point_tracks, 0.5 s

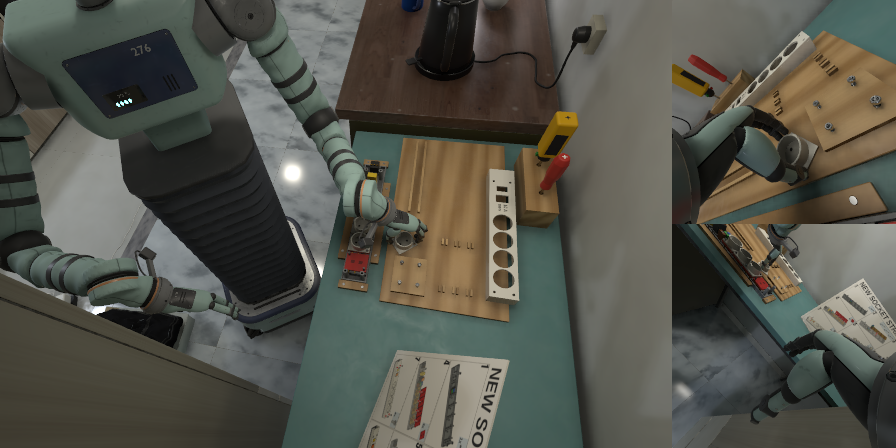R -254 177 750, 10 50 86, 99 4 -13, 81, tips 13 -10 103, 18 89 104, 3 90 105. L 164 38 878, 10 50 86, -99 10 5, 51, tips 13 -7 105, 17 -71 105, 4 -71 106. Base. Camera 819, -9 -50 -86
0: (185.0, 289.1, 0.647)
1: (188.3, 307.6, 0.757)
2: (234.6, 311.1, 0.743)
3: (0.013, -0.010, 0.103)
4: (0.018, 0.089, 0.104)
5: (0.003, 0.090, 0.105)
10: (406.8, 212.4, 0.775)
11: (388.3, 240.1, 0.880)
12: (418.1, 237.1, 0.876)
13: (0.013, -0.007, 0.105)
14: (0.017, -0.071, 0.105)
15: (0.004, -0.071, 0.106)
base: (0.000, 0.000, 0.000)

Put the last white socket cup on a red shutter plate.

0: (185.1, 289.0, 0.647)
1: (188.3, 307.5, 0.757)
2: (234.6, 311.0, 0.743)
10: (406.8, 212.3, 0.775)
11: (393.9, 239.5, 0.879)
12: (412.4, 237.6, 0.877)
13: (0.013, -0.014, 0.104)
14: (0.017, -0.062, 0.105)
15: (0.004, -0.063, 0.105)
